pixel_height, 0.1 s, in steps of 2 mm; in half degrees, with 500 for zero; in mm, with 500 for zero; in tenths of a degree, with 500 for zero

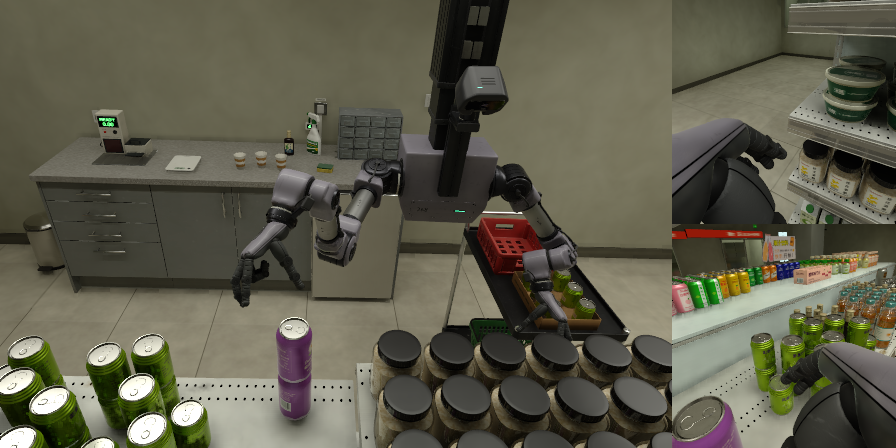R -104 569 672, 28 79 -55, -88 -1 -47, 96, tips 15 -11 123, 26 104 125, 5 104 125, -11 40 66, -27 38 60. L 621 924 917, -39 83 -40, -73 -1 68, 96, tips 15 12 123, 26 -105 124, 5 -106 125, -16 -106 122, -40 -102 103. Base. Camera 2060, 2 52 85, 100 -4 0

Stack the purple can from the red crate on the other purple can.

R263275751501500500500t500500500i500500500m500500499r500500500l500500500 L539338568500500500500 B500500500
